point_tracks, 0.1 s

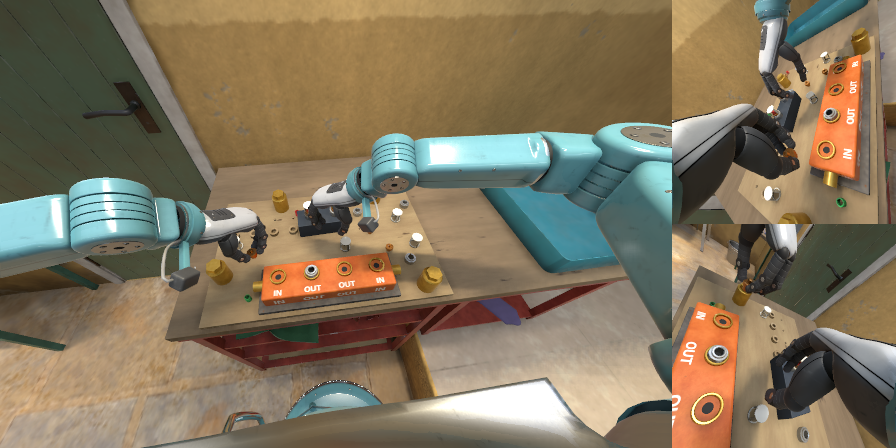R -12 6 512, 0 63 78, -88 -37 30, 37, tips 15 21 124, 24 73 125, 7 73 125. L -168 55 446, 0 62 78, -57 64 -51, 13, tips 15 -32 125, 24 -59 125, 6 -61 126. Base. Head -8 51. Camera 536, 0 -63 -78
0: (328.4, 185.7, 0.418)
1: (340.8, 230.3, 0.503)
2: (319.0, 220.9, 0.520)
3: (0.015, 0.021, 0.124)
4: (0.024, 0.073, 0.125)
5: (0.007, 0.073, 0.125)
10: (227.7, 210.1, 0.352)
11: (244.0, 256.4, 0.437)
12: (256.6, 244.7, 0.454)
13: (0.015, -0.032, 0.125)
14: (0.024, -0.059, 0.125)
15: (0.006, -0.061, 0.126)
base: (0.000, 0.000, 0.000)
head: (-0.132, 0.893)

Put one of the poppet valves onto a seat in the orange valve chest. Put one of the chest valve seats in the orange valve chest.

0: (341.9, 168.2, 0.446)
1: (351.4, 213.4, 0.530)
2: (330.5, 204.7, 0.548)
3: (0.015, 0.020, 0.124)
10: (248.7, 211.2, 0.354)
11: (263.0, 254.7, 0.443)
12: (270.6, 247.8, 0.453)
13: (0.015, -0.039, 0.123)
14: (0.024, -0.056, 0.124)
15: (0.006, -0.057, 0.124)
head: (-0.131, 0.892)
